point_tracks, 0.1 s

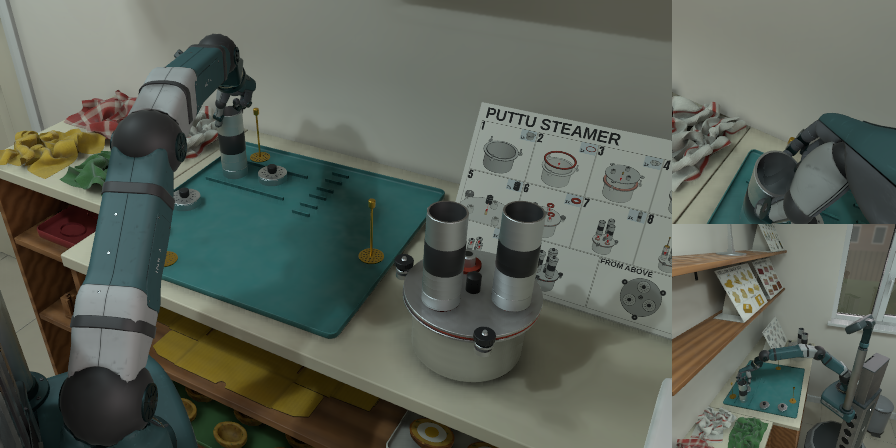R -224 -231 1499, -30 65 70, 56 -47 68, 35, tips 15 12 124, 15 80 126, 6 43 74. Base. Camera 781, -2 -83 -56
0: (241.1, 68.3, 1.416)
1: (220.7, 118.6, 1.481)
2: (237.8, 109.3, 1.518)
3: (0.015, 0.012, 0.124)
4: (0.015, 0.080, 0.126)
5: (0.006, 0.043, 0.074)
base: (0.000, 0.000, 0.000)

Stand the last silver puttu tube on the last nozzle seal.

0: (241.1, 68.3, 1.416)
1: (223.2, 117.3, 1.486)
2: (235.4, 110.6, 1.513)
3: (0.016, 0.019, 0.123)
4: (0.016, 0.072, 0.125)
5: (0.006, 0.043, 0.072)
